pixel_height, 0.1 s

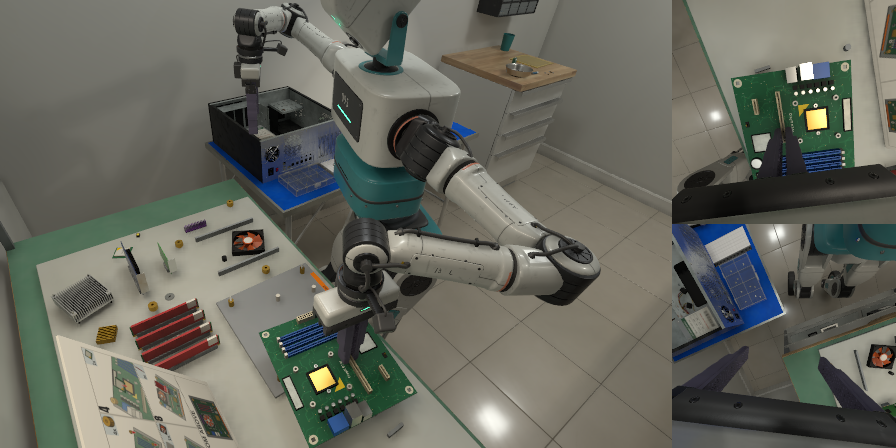R -206 503 1094, -1 100 0, 13 0 -99, 128. L 65 617 403, 0 100 1, -88 0 -47, 7. Base. Camera 703, 4 63 78, 100 -7 0

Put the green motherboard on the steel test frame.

R253118199500500500500 L330329087500494501493
